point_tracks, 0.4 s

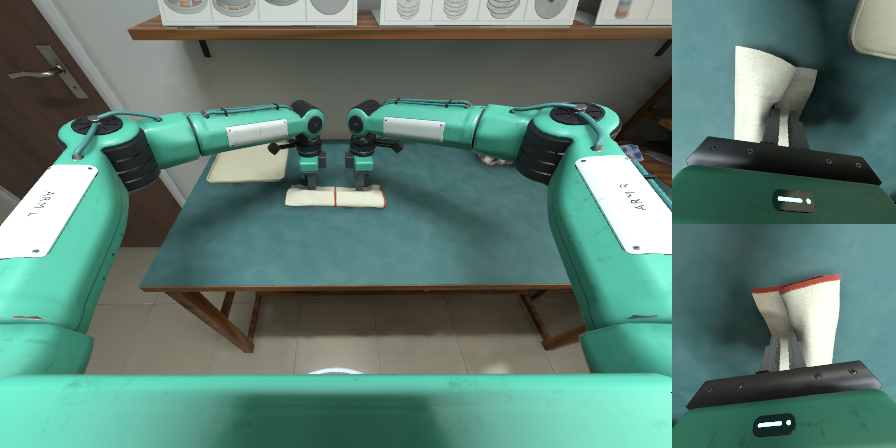R 71 -113 728, 0 68 73, 2 73 -68, 12. L -71 -112 729, 1 68 73, -3 -73 68, 13. Base. Head 0 50. Camera 1287, 0 -64 -77
0: (361.3, 150.5, 0.640)
1: (357.6, 182.8, 0.739)
2: (358.6, 189.4, 0.717)
10: (308.2, 151.1, 0.641)
11: (311.9, 183.1, 0.740)
12: (311.5, 189.8, 0.718)
base: (0.000, 0.000, 0.000)
head: (-0.002, 0.874)

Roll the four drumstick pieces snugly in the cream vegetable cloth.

0: (361.3, 151.0, 0.643)
1: (357.7, 184.5, 0.738)
2: (358.7, 190.7, 0.714)
10: (308.1, 151.0, 0.645)
11: (311.7, 184.2, 0.741)
12: (311.3, 190.5, 0.717)
head: (-0.002, 0.871)
